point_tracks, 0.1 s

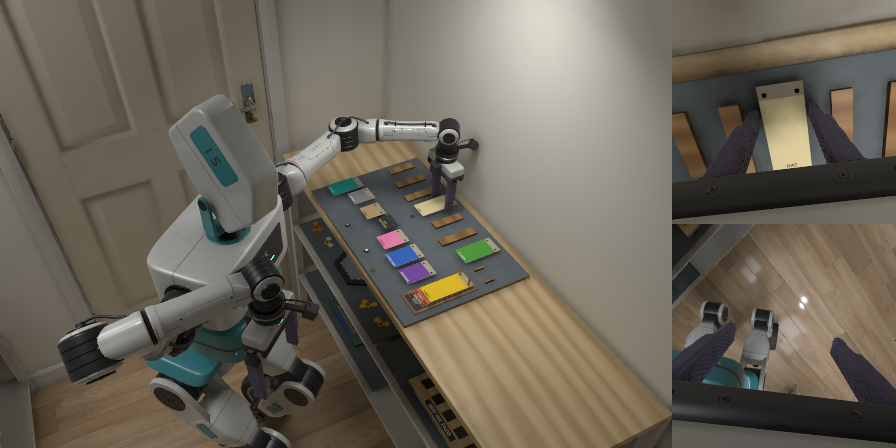R -119 286 1259, 4 73 68, -39 63 -67, 128. L 332 -74 1949, 3 73 68, 42 61 -68, 65. Base. Camera 1308, -3 -73 -68
0: (270.1, 327.3, 1.178)
1: (292.3, 336.5, 1.309)
2: (259.2, 394.0, 1.210)
10: (444.0, 169.2, 1.867)
11: (448.1, 207.5, 1.920)
12: (433.6, 191.8, 1.978)
base: (0.000, 0.000, 0.000)

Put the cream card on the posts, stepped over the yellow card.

10: (443.9, 169.2, 1.868)
11: (447.6, 207.1, 1.922)
12: (434.0, 192.3, 1.976)
